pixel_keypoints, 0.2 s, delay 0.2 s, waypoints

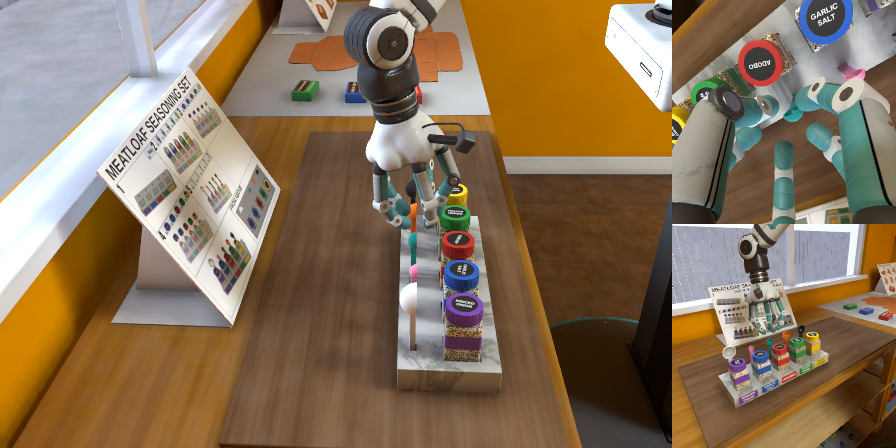R 120 -20 942, 27 82 50, -96 19 20, 36, tips 0 -21 147, 27 -9 146, 17 23 147, -17 23 146, -27 -9 147. Base. Camera 660, -4 -85 -53

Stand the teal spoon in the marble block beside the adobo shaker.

R585330478632439476573456482t500483498i584473484m505508499r495508499l417473484 B500500500
